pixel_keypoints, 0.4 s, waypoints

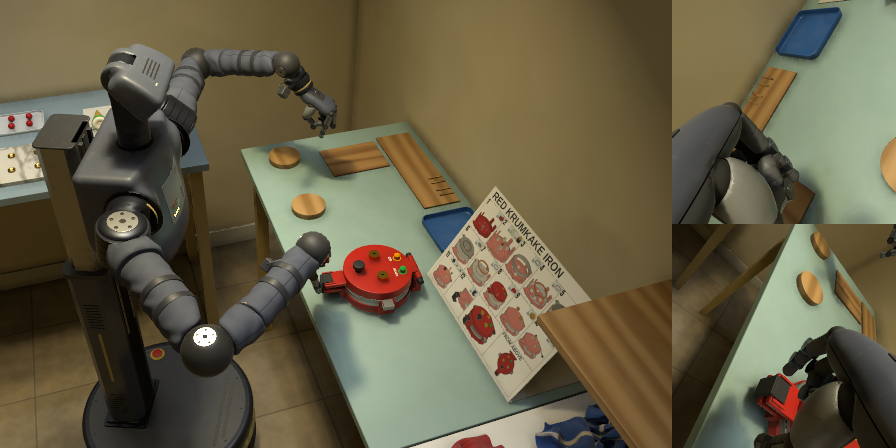R -52 125 1627, 18 70 69, -23 -65 72, 40, tips 15 9 124, 15 85 125, 7 43 74, -10 40 66, -21 39 60. L -42 -259 1971, -4 75 66, -98 -17 13, 0, tips 22 -44 80, 18 -48 124, 6 -43 74, -10 -40 67, -22 -38 60. Base. Camera 1295, 4 -75 -66

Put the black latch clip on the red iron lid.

R513578420516651421509620423t500500500i500500500m500500500r500500500l500500499 L485309500t501499501i500500500m500500501r500500500l500500500 B500500500
